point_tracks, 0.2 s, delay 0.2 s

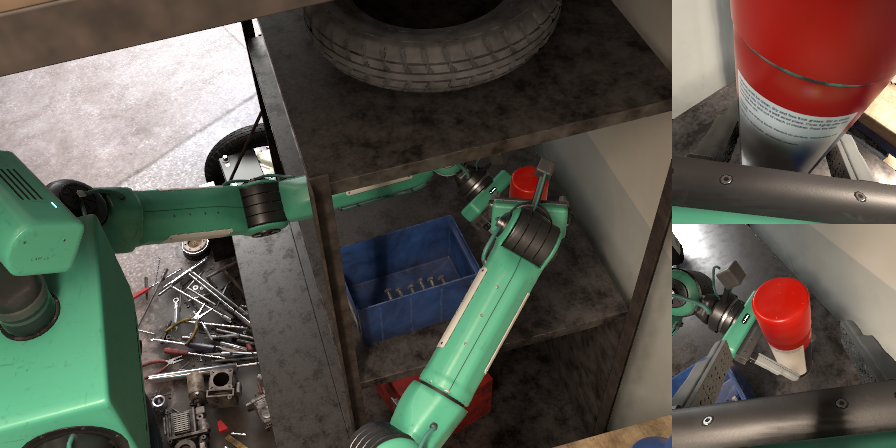R 319 -38 1385, 22 -28 93, 98 8 -20, 95. L 356 22 1547, 71 70 -10, -66 61 -44, 65. Camera 1343, -10 -65 -75
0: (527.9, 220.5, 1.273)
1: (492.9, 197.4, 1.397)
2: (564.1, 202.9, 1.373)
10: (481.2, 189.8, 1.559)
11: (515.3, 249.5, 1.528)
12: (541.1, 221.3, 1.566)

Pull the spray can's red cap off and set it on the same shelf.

0: (527.4, 220.1, 1.273)
1: (492.4, 197.1, 1.397)
2: (563.7, 202.5, 1.374)
10: (481.8, 192.3, 1.555)
11: (517.2, 250.6, 1.526)
12: (540.3, 225.7, 1.559)
